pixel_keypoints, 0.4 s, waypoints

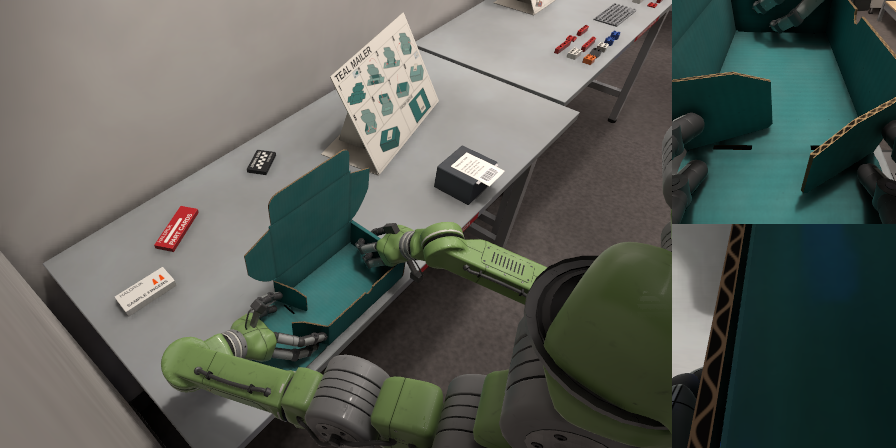R 77 51 1125, -50 4 86, -72 53 -44, 4, tips 18 -9 145, 18 11 142, -18 10 144, -18 -10 145. L -86 199 985, 63 -13 77, 71 51 -49, 119, tips 18 73 144, 18 -62 147, -18 -64 147, -18 63 147. Base. Camera 893, -2 -68 -73

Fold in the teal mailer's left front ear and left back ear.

R564538507534532503529537506t500514493i500490495m500481490r500522488 L427655519495659516448598518t502497503i500488499m500496500r500504500 B500500500
